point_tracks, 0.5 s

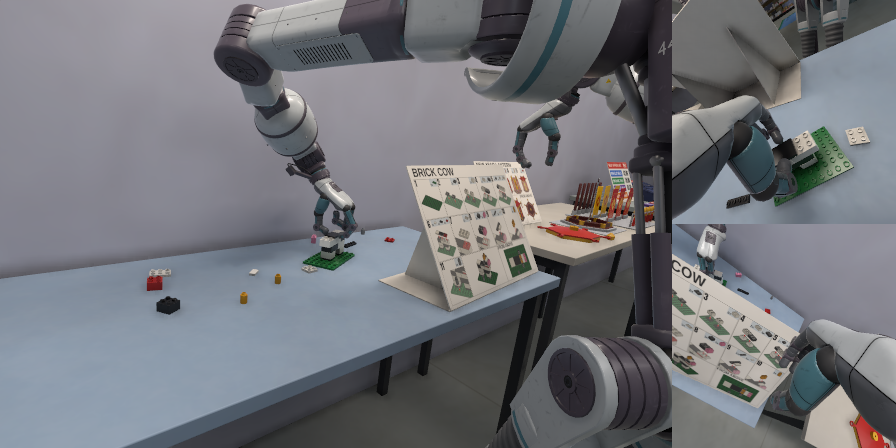R 575 -182 1177, 6 100 8, -65 -2 76, 45, tips 21 26 153, 30 90 155, 5 91 154. L -7 37 1206, -10 97 24, -91 -18 38, 17, tips 25 -32 132, 26 -83 135, 9 -56 79. Base. Camera 394, 9 -97 -24
0: (535.1, 116.9, 1.168)
1: (547.7, 158.4, 1.153)
2: (524.7, 160.6, 1.202)
3: (0.021, 0.026, 0.153)
4: (0.030, 0.090, 0.155)
5: (0.005, 0.091, 0.154)
10: (336.5, 195.4, 1.177)
11: (326.9, 234.4, 1.213)
12: (338.3, 236.9, 1.198)
13: (0.025, -0.032, 0.132)
14: (0.026, -0.083, 0.135)
15: (0.009, -0.056, 0.079)
base: (0.000, 0.000, 0.000)

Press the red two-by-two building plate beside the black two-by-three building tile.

0: (534.9, 117.0, 1.168)
1: (547.5, 158.5, 1.153)
2: (524.5, 160.6, 1.202)
5: (0.006, 0.091, 0.154)
10: (338.9, 172.7, 1.162)
11: (327.8, 212.6, 1.199)
12: (342.1, 215.4, 1.181)
13: (0.025, -0.027, 0.132)
14: (0.025, -0.089, 0.135)
15: (0.009, -0.054, 0.091)
